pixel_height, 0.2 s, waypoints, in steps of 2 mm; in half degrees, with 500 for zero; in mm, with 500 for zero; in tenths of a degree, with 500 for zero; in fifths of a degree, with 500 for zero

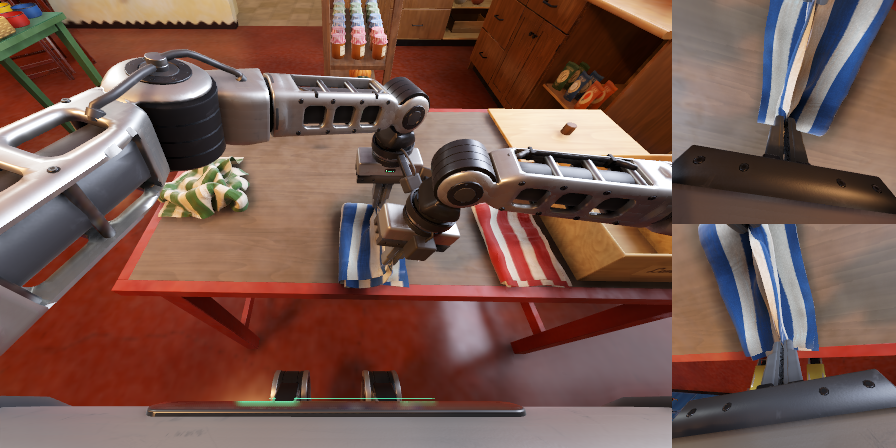R 98 401 213, -22 98 0, 98 22 2, 2. L 91 402 350, -2 100 -1, -100 -2 -2, 4. Base. Head 0 54. Camera 1255, 0 81 58, 100 0 0

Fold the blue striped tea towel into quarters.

R395260421500500502501 L383204420501501501500 B500500500 E500499
